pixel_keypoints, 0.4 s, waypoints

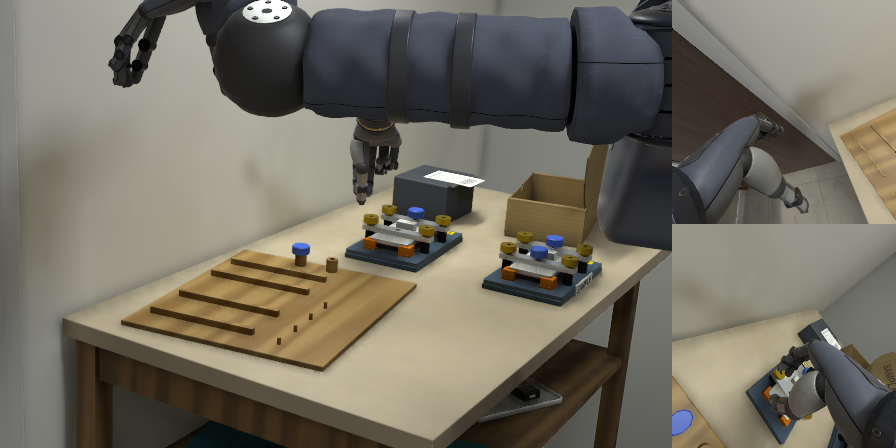R 42 -53 1797, -5 95 29, 6 -29 95, 36, tips 15 22 125, 24 72 125, 6 72 126, -10 41 66, -21 40 59. L -177 -163 1262, -6 96 29, 95 14 -28, 96, tips 15 12 123, 21 -106 124, 4 -106 125, -13 -107 122, -28 -104 102. Base. Camera 578, 6 -96 -29

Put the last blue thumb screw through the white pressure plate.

R476371462478493462465476463t500500500i500501500m500500500l500500500 L346131500 B500500500
